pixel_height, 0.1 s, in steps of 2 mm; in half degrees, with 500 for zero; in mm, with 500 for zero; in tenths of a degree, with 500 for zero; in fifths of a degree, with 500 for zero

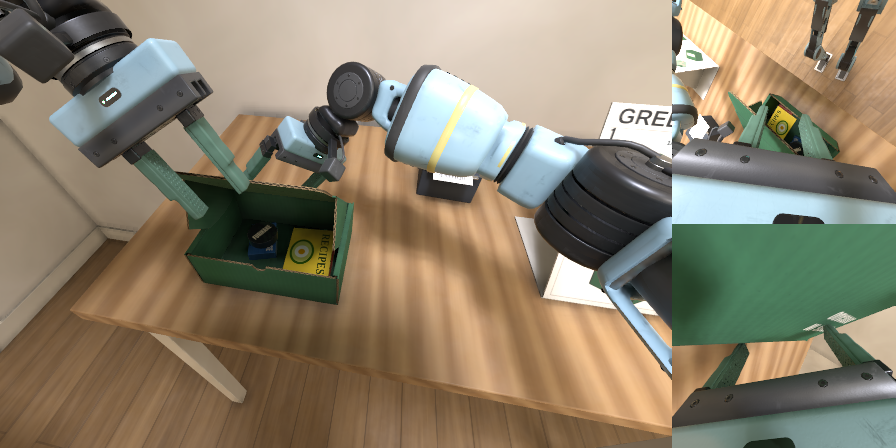R -105 326 390, -66 75 -4, -68 -62 -40, 105. L -122 193 220, 50 84 -21, -86 45 -22, 45. Base. Head 1 47. Camera 1297, 0 74 68, 100 0 0

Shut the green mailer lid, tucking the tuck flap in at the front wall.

R275185485500500500500 L227185552500497500500 B500500500 E501500
